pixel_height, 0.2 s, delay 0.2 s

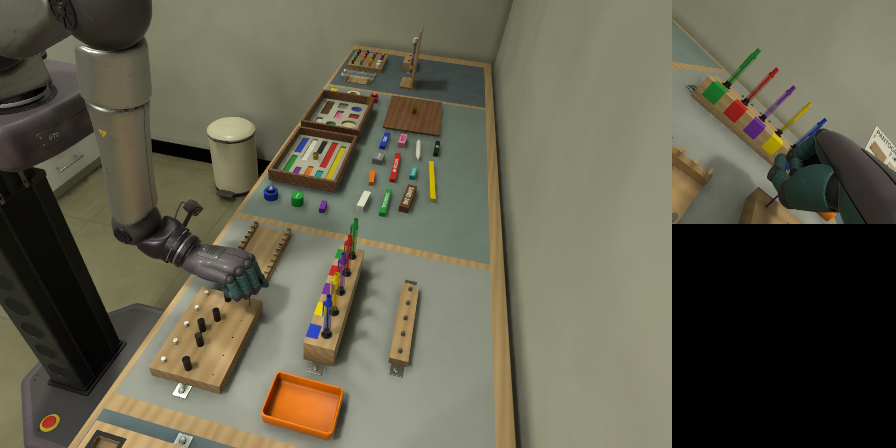R -110 601 501, 45 86 -22, 86 -49 -17, 0, tips 35 65 102, 19 43 64, 6 40 64, -10 37 58, -22 38 55. Base. Camera 649, 3 64 77, 100 -5 0

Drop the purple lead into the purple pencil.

R253281093t500500500i500500501m500500500r500500500l500500500 B500500500
